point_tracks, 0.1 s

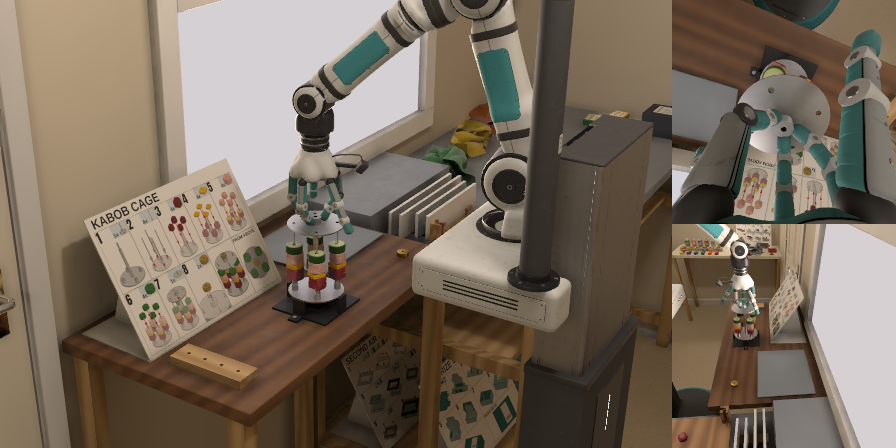R -43 -18 2130, 0 91 40, -93 15 -34, 19, tips 0 -18 146, 101 -33 139, 11 14 147, -10 14 146, -102 -33 138. Base. Camera 1918, 0 -91 -41
0: (313.9, 160.1, 2.082)
1: (323.1, 213.2, 2.137)
2: (305.4, 215.9, 2.124)
3: (0.000, -0.018, 0.146)
4: (0.101, -0.033, 0.139)
5: (0.011, 0.014, 0.147)
6: (-0.010, 0.014, 0.146)
7: (-0.102, -0.033, 0.138)
base: (0.000, 0.000, 0.000)

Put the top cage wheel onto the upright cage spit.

0: (314.2, 166.0, 2.088)
1: (320.1, 219.2, 2.140)
2: (309.2, 221.0, 2.132)
3: (0.000, -0.016, 0.146)
4: (0.105, -0.035, 0.135)
5: (0.008, 0.011, 0.145)
6: (-0.007, 0.012, 0.145)
7: (-0.101, -0.033, 0.138)
